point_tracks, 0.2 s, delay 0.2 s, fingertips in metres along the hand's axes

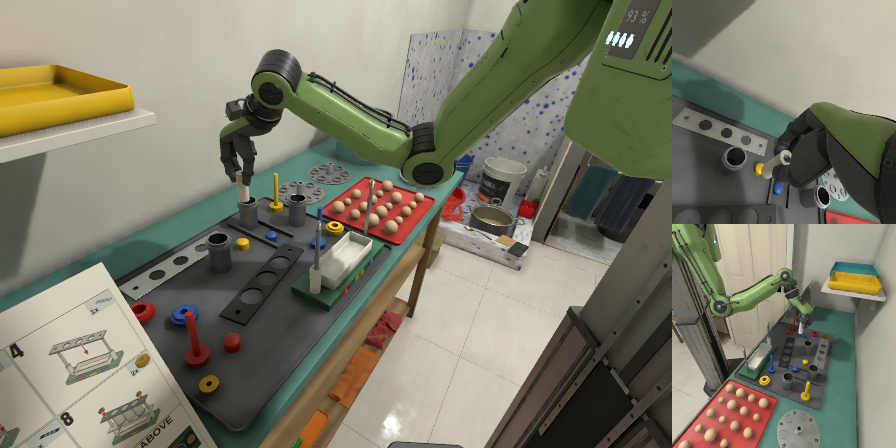R -187 -94 700, -5 85 52, -72 -39 57, 13, tips 14 32 124, 24 59 125, 6 61 125, -10 43 56. Base. Camera 545, 7 -83 -55
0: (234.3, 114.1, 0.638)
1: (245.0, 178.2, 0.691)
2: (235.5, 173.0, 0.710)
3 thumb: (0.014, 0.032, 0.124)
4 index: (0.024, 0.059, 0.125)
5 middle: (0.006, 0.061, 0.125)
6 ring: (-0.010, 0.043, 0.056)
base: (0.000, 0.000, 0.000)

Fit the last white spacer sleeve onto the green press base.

0: (272.2, 92.4, 0.620)
1: (276.6, 158.7, 0.678)
2: (271.6, 155.1, 0.691)
3 thumb: (0.018, 0.055, 0.116)
4 index: (0.022, 0.048, 0.121)
5 middle: (0.006, 0.051, 0.121)
